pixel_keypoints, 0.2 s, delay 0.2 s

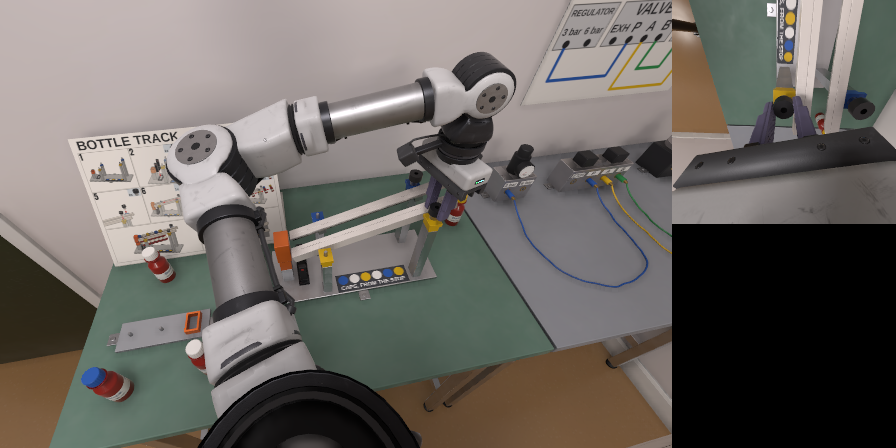R 187 -30 557, 0 66 75, -45 -67 59, 25. Base. Camera 626, 0 -66 -75

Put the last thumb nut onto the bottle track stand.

R617394502610489496589461506 B500500500
